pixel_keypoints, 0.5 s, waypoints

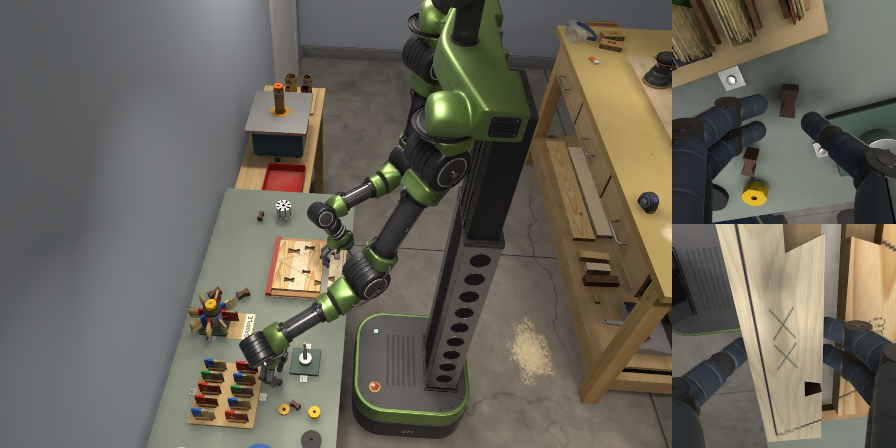R 7 136 1959, -7 70 71, -99 -10 0, 49, tips 0 -33 144, 12 33 146, -12 33 146. L -179 444 1660, -3 72 70, 47 -60 64, 26, tips 0 22 146, 12 -21 147, -12 -21 146. Base. Camera 1575, 1 -68 -73

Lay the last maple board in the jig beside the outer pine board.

R503526501509558504493556505t500517496i500485497m500486497 L437687500t500500499i500500501m500500501 B500500500
